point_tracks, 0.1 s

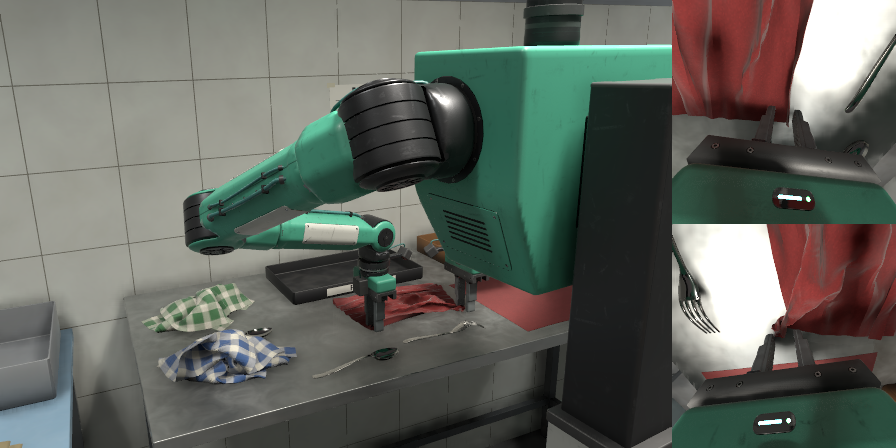R 308 189 1349, 3 96 26, -41 -23 88, 28. L 84 220 1261, 3 96 28, 44 24 -87, 26. Base. Camera 567, -3 -96 -27
0: (466.1, 254.7, 1.317)
1: (470.9, 306.3, 1.328)
2: (458.3, 299.1, 1.370)
10: (372.4, 271.4, 1.227)
11: (378.1, 326.0, 1.241)
12: (367.8, 317.9, 1.281)
base: (0.000, 0.000, 0.000)

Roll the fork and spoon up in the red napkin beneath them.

0: (466.1, 255.3, 1.318)
1: (470.4, 306.6, 1.329)
2: (458.8, 299.8, 1.369)
10: (372.3, 271.7, 1.227)
11: (377.7, 326.0, 1.242)
12: (368.1, 318.4, 1.280)
